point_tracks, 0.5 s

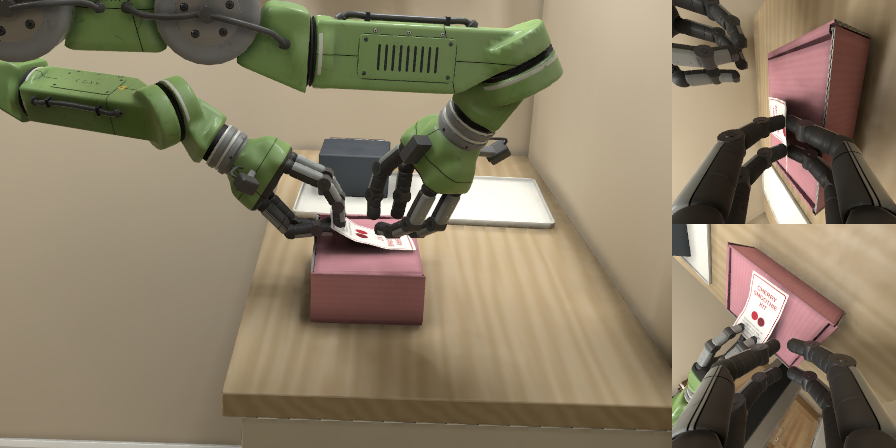R 66 -8 1067, -45 61 65, 37 79 -49, 7, tips 18 -11 146, 18 11 147, -18 11 147, -18 -11 146. L 0 -7 1163, 84 53 12, -54 78 32, 0, tips 19 7 145, 18 -5 145, -18 -2 144, -18 10 143. Base. Camera 481, 3 -94 -34
0: (444.8, 149.0, 0.989)
1: (386.4, 207.8, 1.073)
2: (395.4, 225.6, 1.060)
3: (0.018, -0.011, 0.146)
4: (0.018, 0.011, 0.147)
5: (-0.018, 0.011, 0.147)
6: (-0.018, -0.011, 0.146)
10: (255.8, 167.7, 1.149)
11: (330.8, 223.7, 1.167)
12: (339.1, 211.6, 1.160)
13: (0.019, 0.007, 0.145)
14: (0.018, -0.005, 0.145)
15: (-0.018, -0.002, 0.144)
16: (-0.018, 0.010, 0.143)
base: (0.000, 0.000, 0.000)

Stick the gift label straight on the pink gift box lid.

0: (443.9, 149.7, 0.998)
1: (386.8, 207.6, 1.083)
2: (395.9, 224.9, 1.071)
5: (-0.018, 0.012, 0.147)
10: (256.9, 166.4, 1.156)
11: (331.2, 223.2, 1.168)
12: (339.5, 211.1, 1.161)
13: (0.019, -0.003, 0.140)
14: (0.018, 0.005, 0.140)
15: (-0.018, 0.003, 0.142)
16: (-0.018, 0.001, 0.139)
